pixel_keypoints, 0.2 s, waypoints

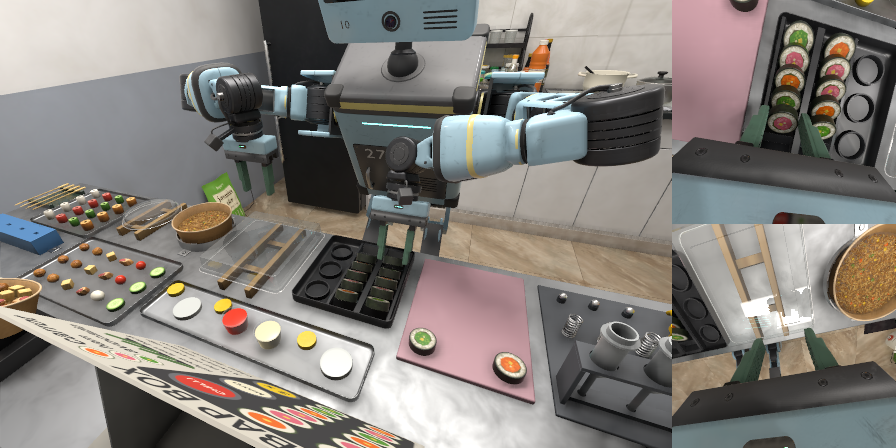R -183 -86 742, 5 84 53, -92 -18 36, 56. L 121 67 666, -11 98 17, -92 -17 36, 42. Base. Camera 1273, -5 -84 -54

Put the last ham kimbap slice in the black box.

R412368500435447499409441500 L564468509540545511573556506 B500500500
